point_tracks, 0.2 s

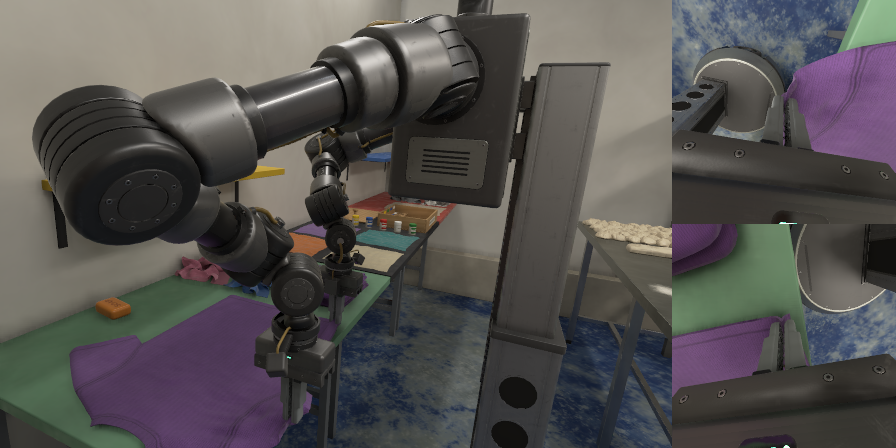R -1 229 955, -6 97 23, 92 15 -37, 4. L -66 285 594, -5 97 23, -92 -14 38, 4. Base. Camera 467, 6 -97 -23
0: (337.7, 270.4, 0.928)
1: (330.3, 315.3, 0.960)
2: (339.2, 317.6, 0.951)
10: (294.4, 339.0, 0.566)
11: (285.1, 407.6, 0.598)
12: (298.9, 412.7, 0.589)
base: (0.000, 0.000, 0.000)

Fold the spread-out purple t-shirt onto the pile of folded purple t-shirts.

0: (345.0, 272.0, 0.920)
1: (338.2, 317.5, 0.951)
2: (345.8, 319.4, 0.944)
10: (305.4, 340.2, 0.560)
11: (296.7, 409.9, 0.591)
12: (308.4, 414.2, 0.583)
